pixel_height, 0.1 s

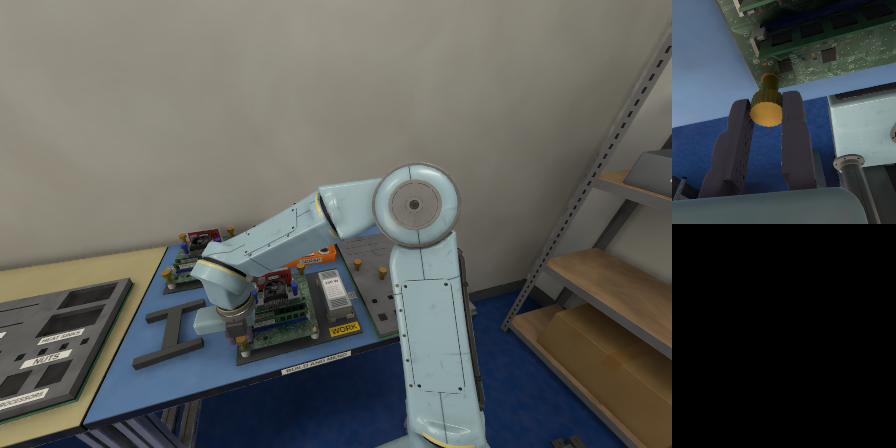R -193 479 314, 0 100 0, 98 0 22, 22. Camera 526, 0 53 85, 100 0 0

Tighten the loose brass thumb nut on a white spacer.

R244337046500554500494
